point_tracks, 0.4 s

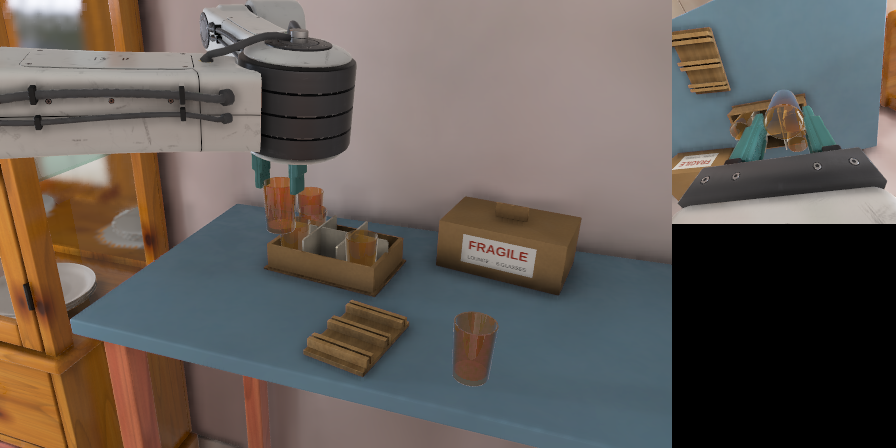R -87 -65 875, -1 92 39, -89 -19 41, 51. Base. Camera 461, 0 -92 -39
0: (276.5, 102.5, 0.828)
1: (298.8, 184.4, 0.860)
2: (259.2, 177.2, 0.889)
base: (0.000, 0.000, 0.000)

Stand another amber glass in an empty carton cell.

0: (342.8, 93.4, 0.859)
1: (361.1, 172.4, 0.892)
2: (323.6, 166.4, 0.920)
